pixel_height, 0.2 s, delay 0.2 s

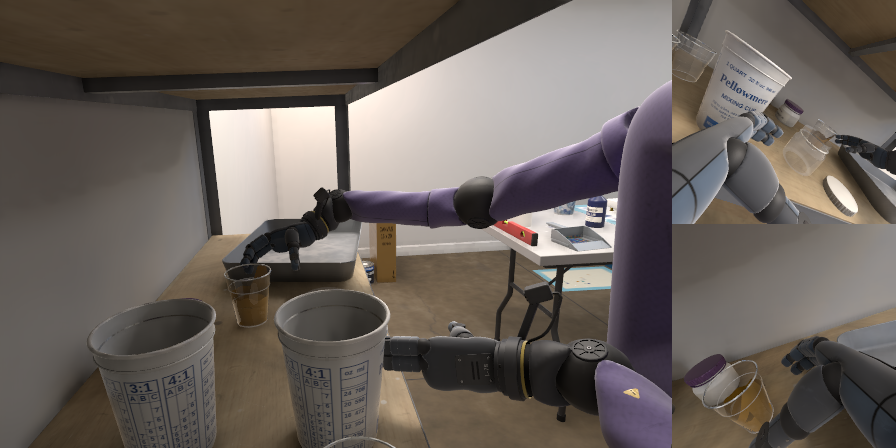R -135 262 727, -22 52 -83, -95 7 29, 83, tips 17 -11 104, 26 92 107, 7 92 107. L 95 281 481, -32 24 91, 94 0 33, 83, tips 17 20 100, 26 -100 102, 7 -100 102. Camera 339, -1 25 97, 100 4 0

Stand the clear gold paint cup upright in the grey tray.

R268265078t500500500i500501500m500501500 L415335058t500500499i500500500m500500500
